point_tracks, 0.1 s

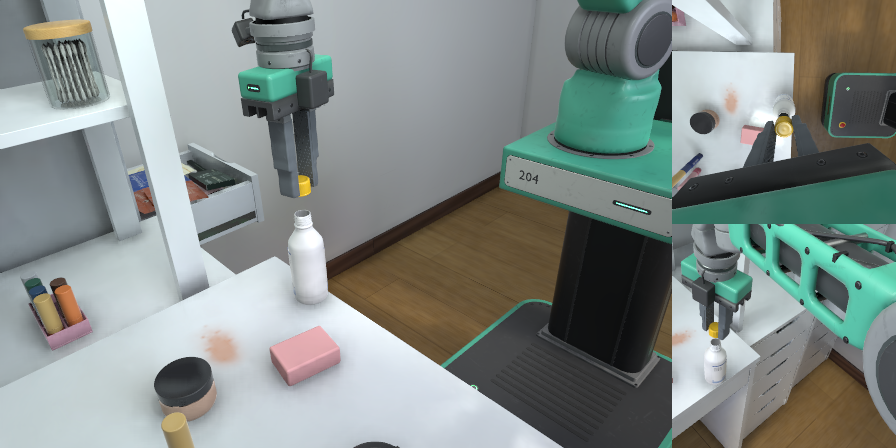R -46 -54 635, 6 87 48, 58 -43 70, 27. Camera 438, -6 -87 -49
0: (287.7, 83.7, 0.577)
1: (286.0, 187.0, 0.619)
2: (309.3, 173.4, 0.652)

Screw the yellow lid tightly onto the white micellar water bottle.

0: (288.1, 86.4, 0.579)
1: (293.0, 185.3, 0.630)
2: (303.2, 179.3, 0.644)
